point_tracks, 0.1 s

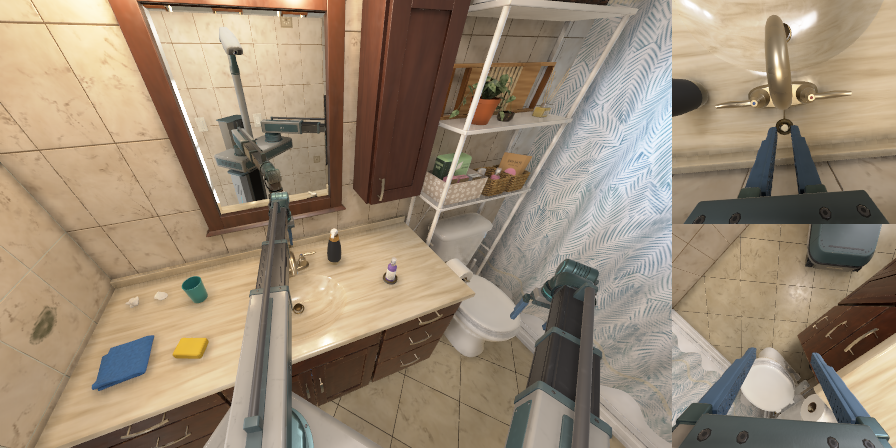R 648 325 750, 0 80 61, -90 -26 34, 80. L -227 90 1057, 0 79 61, -95 20 -26, 19. Camera 1718, 0 -79 -61
0: (549.3, 298.7, 0.678)
1: (546.9, 326.1, 0.733)
2: (511.1, 314.0, 0.767)
10: (283.4, 221.9, 0.984)
11: (282.8, 243.0, 1.052)
12: (291.1, 241.2, 1.063)

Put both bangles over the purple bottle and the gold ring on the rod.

0: (549.4, 298.7, 0.677)
1: (546.9, 326.1, 0.733)
2: (511.1, 313.9, 0.767)
10: (283.5, 221.7, 0.985)
11: (282.8, 242.9, 1.052)
12: (291.1, 241.1, 1.063)
